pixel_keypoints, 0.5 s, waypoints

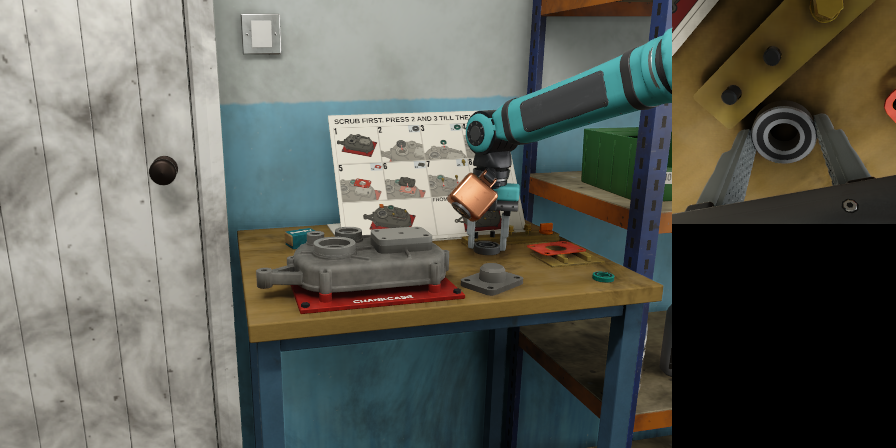R 307 38 1182, 1 97 25, 95 7 -30, 51. Camera 360, -2 -97 -25

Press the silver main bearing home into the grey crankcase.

R651416491632503490663505492
